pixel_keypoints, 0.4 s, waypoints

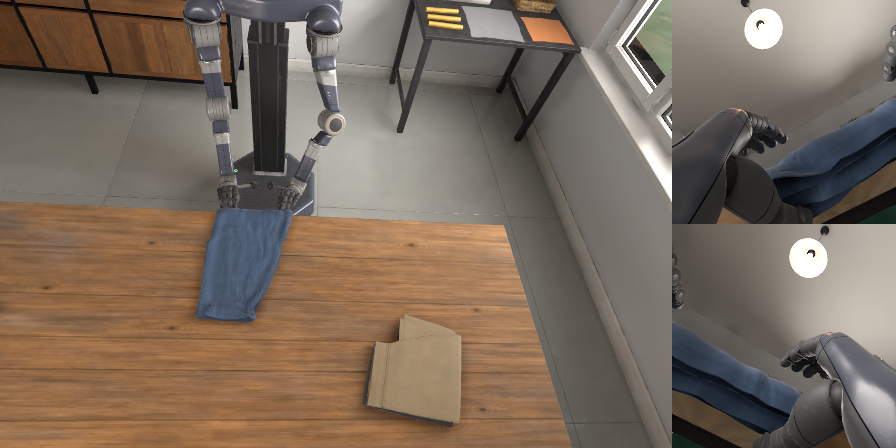R -371 -51 1580, 20 85 -48, 13 -51 -85, 82, tips 15 -3 125, 21 93 127, 4 96 125, -13 95 121, -28 98 106. L -204 -42 1599, -18 84 -51, -10 51 86, 77, tips 15 -3 125, 20 -93 127, 4 -97 125, -12 -96 121, -28 -97 106. Base. Camera 2044, 12 -58 -81

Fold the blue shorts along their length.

R396438500399486492397469508t500519500i500488499m500482500r500481500l500488503 L452443500444489493444474508t500488500i500512499m500518500r500519500l500518503 B500500500
